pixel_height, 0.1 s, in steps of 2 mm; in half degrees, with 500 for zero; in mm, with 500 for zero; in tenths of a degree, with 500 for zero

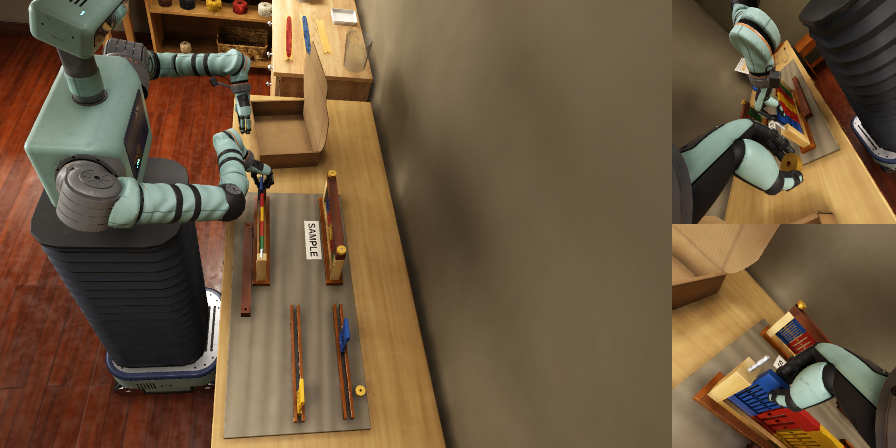R -82 1102 1003, 1 100 -1, 100 -1 3, 5, tips 12 30 105, 20 46 106, 6 48 105. L -164 1028 1182, 0 100 0, -43 0 90, 20, tips 13 -22 104, 20 -54 105, 6 -55 105. Base. Camera 2058, 11 78 62, 99 -14 0

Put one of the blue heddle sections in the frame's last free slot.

R261185474500500500495t502518493i498490496m499492496 L242127515500500500485t501485496i499507498m500507497 B500500500
